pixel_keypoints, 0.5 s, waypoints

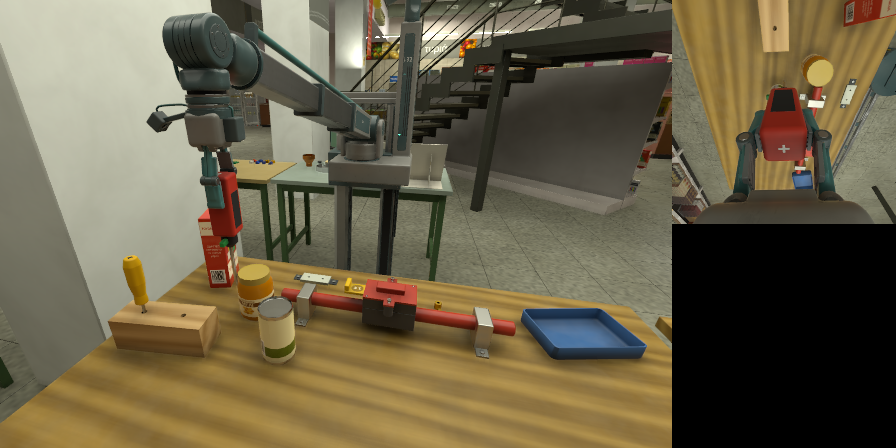R -194 -50 542, 1 92 39, 13 -39 91, 41. Base. Camera 485, 0 -92 -39

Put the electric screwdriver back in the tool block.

R309380523316492528334477511 B500500500
